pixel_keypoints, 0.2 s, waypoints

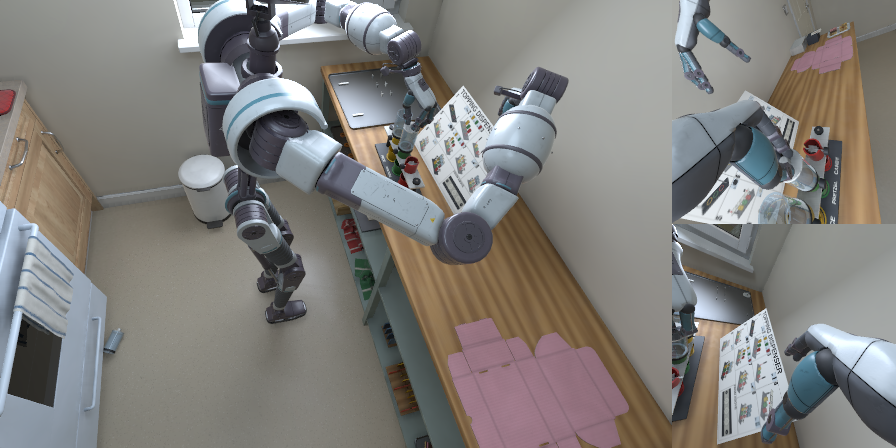R 520 -307 1199, -6 56 82, 34 -77 55, 119, tips 21 -14 152, 30 130 154, 6 130 155. L 275 -354 1349, -8 58 81, -78 -55 32, 9, tips 21 -36 153, 30 -65 156, 6 -66 154. Base. Camera 2012, 7 -56 -83

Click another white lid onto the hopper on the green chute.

R681304501t500500500i500500500 L585306501574348500579352502t500500500i500499500m500499500 B500500500
